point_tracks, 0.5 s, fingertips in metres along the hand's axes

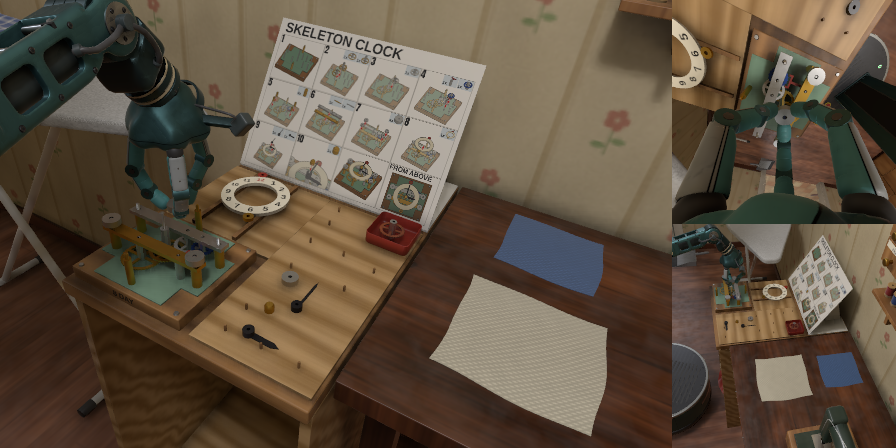R -209 -31 659, -8 81 58, -59 43 -68, 18, tips 0 -17 152, 15 9 152, -16 9 152. Base. Camera 1263, 9 -81 -58
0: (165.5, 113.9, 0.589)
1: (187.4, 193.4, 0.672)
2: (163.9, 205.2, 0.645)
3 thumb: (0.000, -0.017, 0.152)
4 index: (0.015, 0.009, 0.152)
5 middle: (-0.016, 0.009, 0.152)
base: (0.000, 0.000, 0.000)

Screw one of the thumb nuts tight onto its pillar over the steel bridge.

0: (120.5, 103.6, 0.643)
1: (139.3, 179.3, 0.723)
2: (128.5, 187.3, 0.704)
3 thumb: (0.000, -0.006, 0.147)
4 index: (0.001, 0.000, 0.144)
5 middle: (-0.003, 0.002, 0.145)
